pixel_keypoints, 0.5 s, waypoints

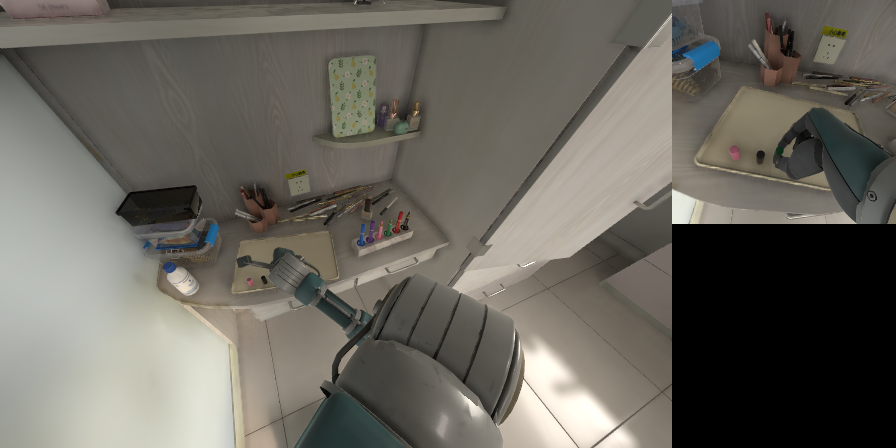R -196 150 701, -41 62 68, 2 -73 68, 2, tips 15 33 124, 16 56 125, 6 44 71, -10 40 62, -21 40 56. Base. Head -53 47. Camera 658, 0 -68 -74

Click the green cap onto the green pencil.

R457508431446547445447542436t501511497i501491497m500500496r500500496l500501496 B500500500
